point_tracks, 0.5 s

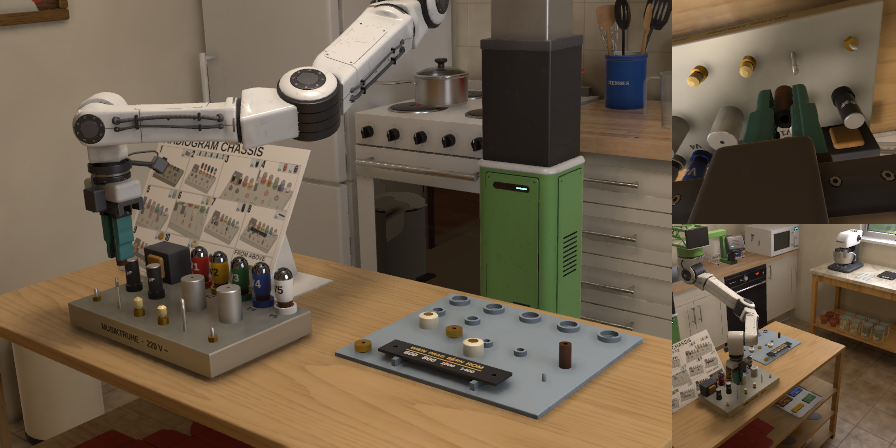R -359 44 1591, 6 96 28, -73 -15 67, 16. Base. Camera 608, -5 -96 -27
0: (110.6, 179.5, 1.557)
1: (125.7, 251.5, 1.578)
2: (113.1, 247.8, 1.603)
base: (0.000, 0.000, 0.000)

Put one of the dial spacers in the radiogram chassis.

0: (104.8, 187.0, 1.566)
1: (118.8, 258.5, 1.587)
2: (107.1, 255.0, 1.609)
